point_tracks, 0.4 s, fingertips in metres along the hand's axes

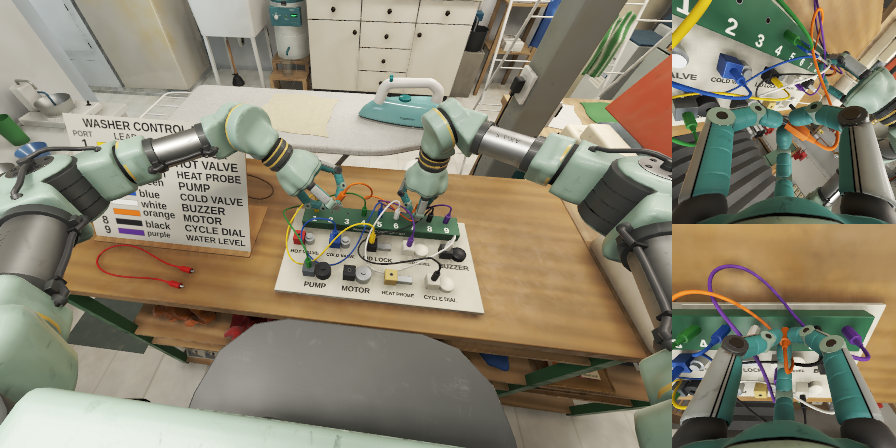R 197 -33 684, -2 61 79, 80 48 -36, 7, tips 0 -10 146, 11 6 146, -10 6 146. L 5 -44 589, 70 51 50, 46 -86 24, 10, tips 0 15 132, 9 -5 131, -12 -7 131. Base. Camera 1405, 0 -63 -78
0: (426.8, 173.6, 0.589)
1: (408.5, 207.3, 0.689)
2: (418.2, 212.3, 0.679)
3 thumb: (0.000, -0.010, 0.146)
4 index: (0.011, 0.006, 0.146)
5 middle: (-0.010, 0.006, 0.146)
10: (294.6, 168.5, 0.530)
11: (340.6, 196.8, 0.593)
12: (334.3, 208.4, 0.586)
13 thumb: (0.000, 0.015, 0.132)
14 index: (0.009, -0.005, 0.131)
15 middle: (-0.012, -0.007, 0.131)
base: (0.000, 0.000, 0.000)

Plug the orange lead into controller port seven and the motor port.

0: (425.3, 178.9, 0.601)
1: (403.9, 209.4, 0.704)
2: (420.8, 218.2, 0.687)
3 thumb: (0.000, 0.016, 0.129)
4 index: (-0.022, -0.012, 0.120)
5 middle: (0.022, -0.012, 0.119)
10: (294.6, 168.5, 0.530)
11: (339.5, 198.6, 0.592)
12: (335.3, 206.4, 0.587)
13 thumb: (0.000, 0.010, 0.129)
14 index: (0.008, -0.004, 0.130)
15 middle: (-0.006, 0.000, 0.126)
